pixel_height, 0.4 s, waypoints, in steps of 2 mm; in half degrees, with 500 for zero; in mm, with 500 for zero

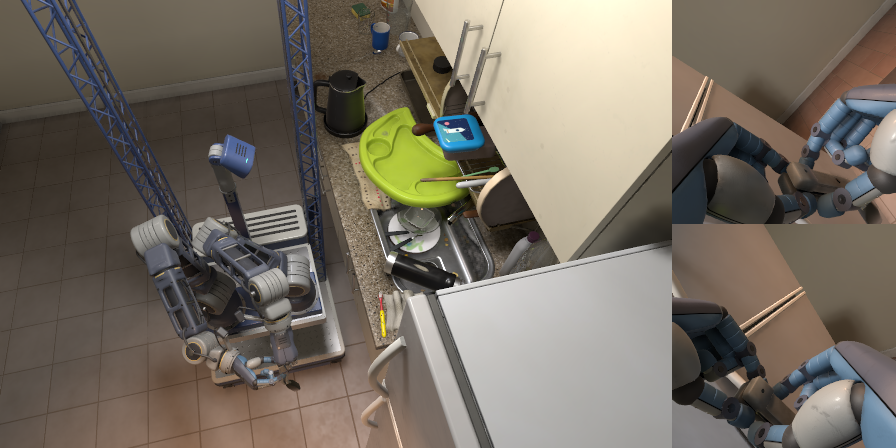R -155 1167 331, 97 8 24, 25 -7 -97, 14, tips 13 20 104, 13 57 106, 5 36 63, -9 34 55. L -143 1150 335, 3 99 -14, -31 14 94, 7, tips 12 -25 105, 13 -52 105, 6 -38 53, -8 -36 47. Camera 2238, -1 84 55, 100 1 0

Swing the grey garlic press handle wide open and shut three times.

R279369535493488502500t500500500i500500500m500500500r500500500 L284364544500500500493t503474490i505524488r500500500
